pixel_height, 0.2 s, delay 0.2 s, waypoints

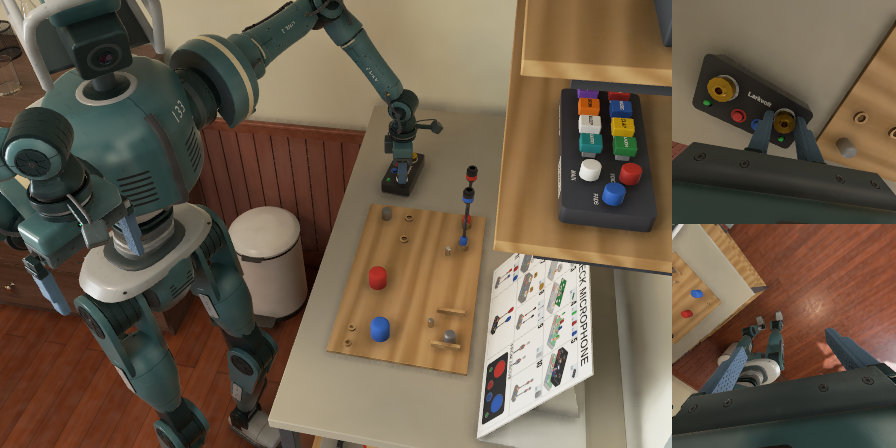R -339 619 566, 0 100 0, -60 0 -80, 110. L 107 1103 1316, 0 100 0, -7 0 -100, 30. Base. Camera 1152, -4 69 72, 100 6 0

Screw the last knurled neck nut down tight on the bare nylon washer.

R099273533 L401172052501507499507 B500500500
